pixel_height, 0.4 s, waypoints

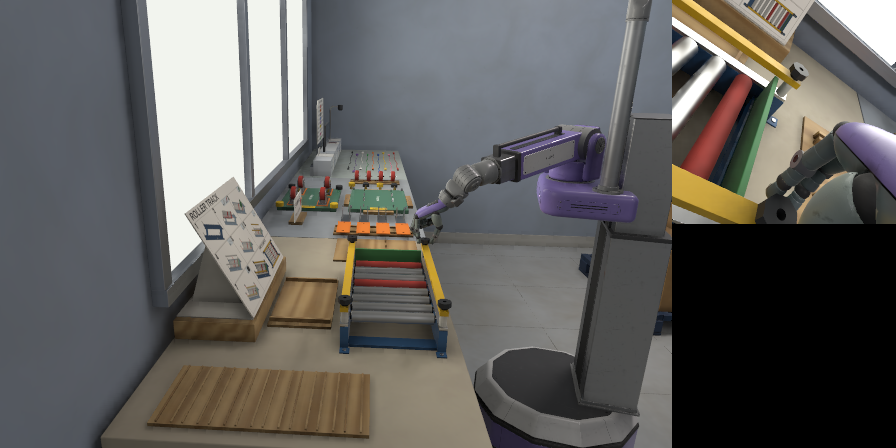R 286 509 1503, 0 100 0, -96 0 29, 22, tips 15 28 122, 25 65 123, 7 65 122, -8 28 66, -16 31 57. Base. Camera 633, 0 29 96, 100 -1 0

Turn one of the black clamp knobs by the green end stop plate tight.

R424238126499558499484t505529488i497484495m499486494r500500497l501500500 B500499500
